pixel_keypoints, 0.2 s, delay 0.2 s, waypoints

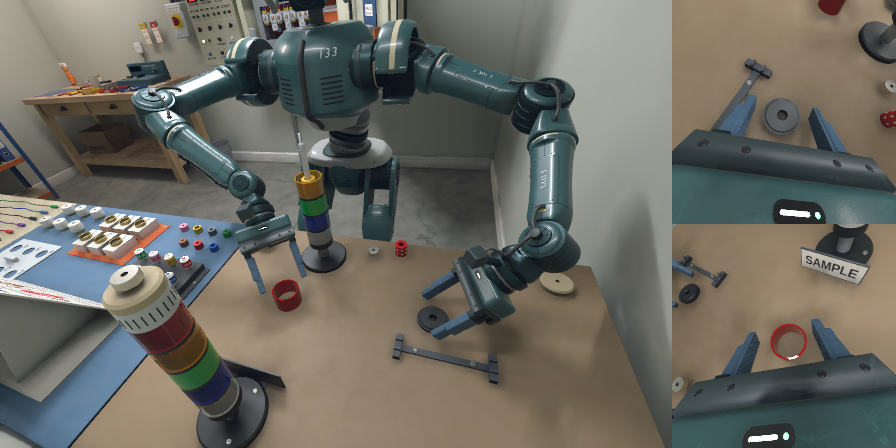R -107 111 603, 38 91 -16, -91 34 -23, 74. L 177 157 542, -65 59 47, 3 -60 80, 74. Base. Camera 500, -13 -79 -60

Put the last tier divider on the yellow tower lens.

R424500499468567500423595499 L654586518591608508601666525 B499500500
